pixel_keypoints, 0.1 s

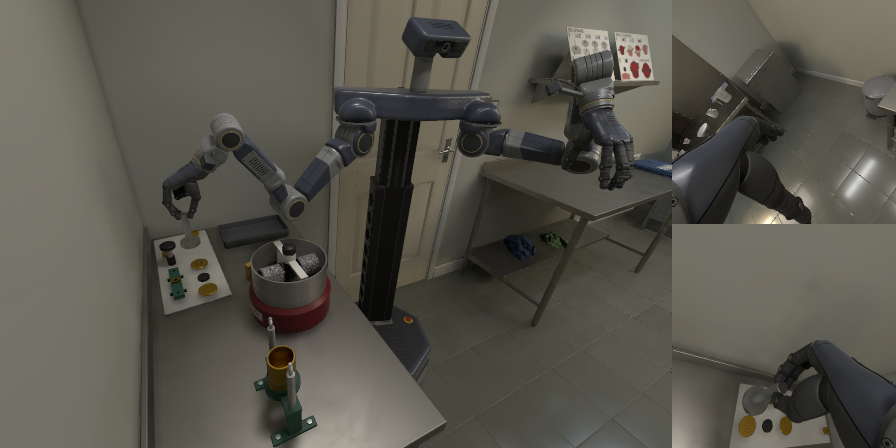R -381 -26 801, -10 87 49, -98 -2 -18, 10, tips 16 34 124, 23 60 125, 6 59 125, -10 43 56, -22 42 51. L 569 -114 726, -4 87 49, -12 -50 86, 96, tips 15 12 123, 21 -106 124, 4 -106 125, -13 -107 122, -28 -104 102. Base. Camera 734, 4 -87 -49

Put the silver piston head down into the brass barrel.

R349420449360491452351491453t501516494i499493497m499492496r500500500l500500500 L771343500728411500768439500 B500500500
